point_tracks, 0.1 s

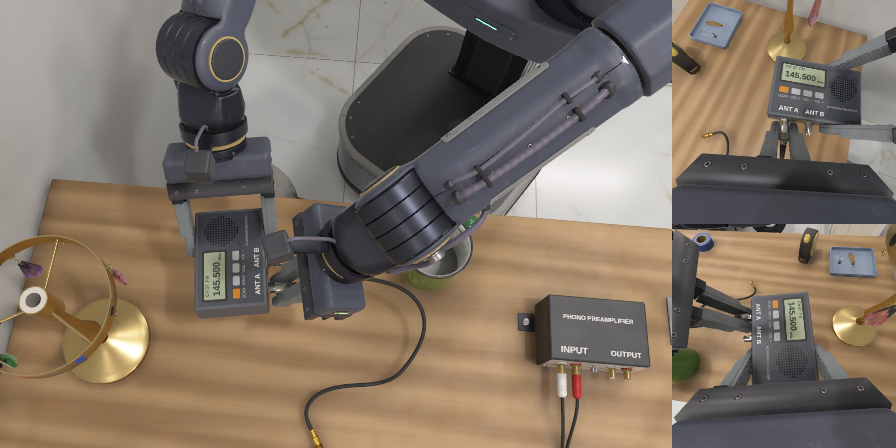R -122 20 732, 4 84 54, -100 8 -6, 80. L -60 74 719, -54 37 75, -14 -93 35, 13. Camera 815, 1 -35 -94
0: (216.1, 147.1, 0.667)
1: (273.3, 237.0, 0.735)
2: (187.0, 243.8, 0.729)
10: (339.7, 253.2, 0.628)
11: (280.5, 274.2, 0.725)
12: (283.7, 302.4, 0.713)

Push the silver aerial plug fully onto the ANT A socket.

0: (220.4, 147.8, 0.667)
1: (275.6, 236.7, 0.734)
2: (198.1, 245.2, 0.729)
10: (336.2, 260.7, 0.625)
11: (277.6, 280.6, 0.721)
12: (277.9, 298.0, 0.714)
